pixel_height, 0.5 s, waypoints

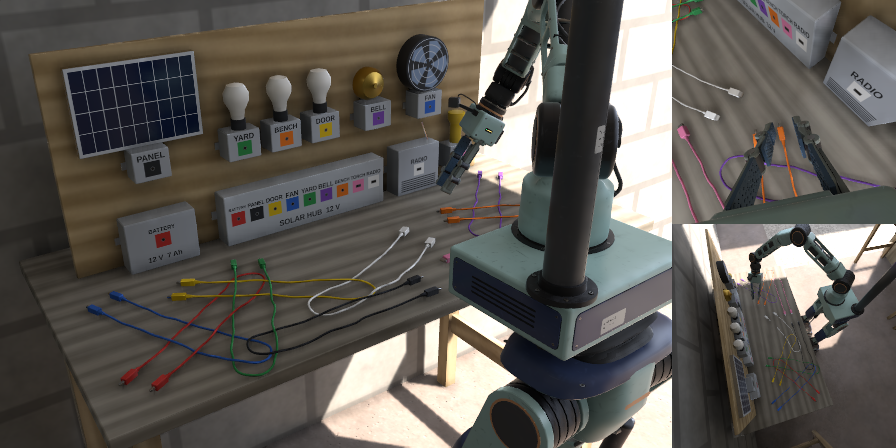R 243 609 1510, -49 87 -7, -14 0 99, 32. Base. Camera 684, -1 43 90, 100 3 0

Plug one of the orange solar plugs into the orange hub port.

R450200030500500498500 B500500500
